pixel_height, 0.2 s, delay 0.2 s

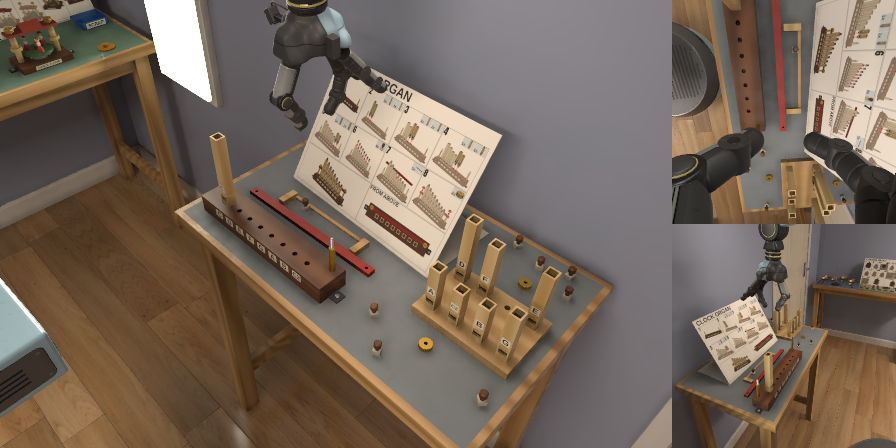R -37 482 799, 3 100 5, 77 -6 63, 39, tips 0 -32 176, 30 121 161, 0 30 178, -30 121 160. Camera 796, 0 68 73, 100 0 0

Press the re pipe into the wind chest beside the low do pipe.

R372119319499505499501t500500500i500504496m500500500r500503497
